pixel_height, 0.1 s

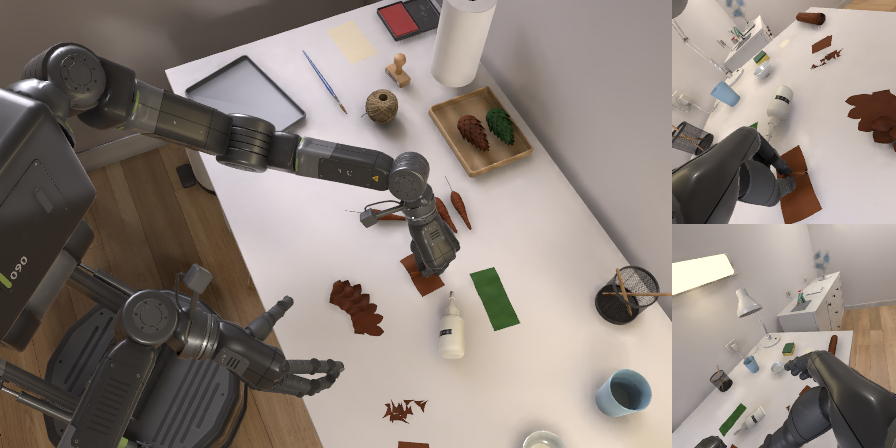R -31 842 282, 68 55 49, 58 1 -82, 96, tips 15 -12 123, 21 106 124, 4 106 125, -13 107 122, -28 104 102. L 184 1150 520, 1 100 -1, -55 1 83, 0, tips 15 -39 125, 16 -52 126, 6 -45 63, -10 -41 57, -22 -42 51. Camera 1165, 1 88 48, 100 -1 0

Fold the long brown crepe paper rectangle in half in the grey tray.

R309335323 L424267021500500500501t502481493i504519492m500500500r500499499l500500500
